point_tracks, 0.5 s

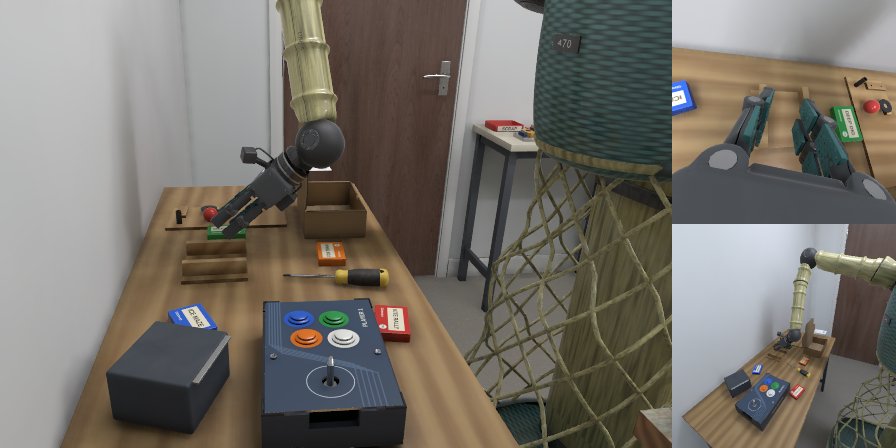R -201 -9 1010, -75 58 33, 11 -38 92, 36. Base. Camera 495, 3 -92 -38
0: (274.3, 180.5, 0.970)
1: (224.9, 224.1, 0.984)
2: (233.5, 213.1, 1.035)
base: (0.000, 0.000, 0.000)

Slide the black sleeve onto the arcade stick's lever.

0: (240.1, 168.6, 1.042)
1: (195.6, 205.3, 1.074)
2: (210.2, 196.6, 1.123)
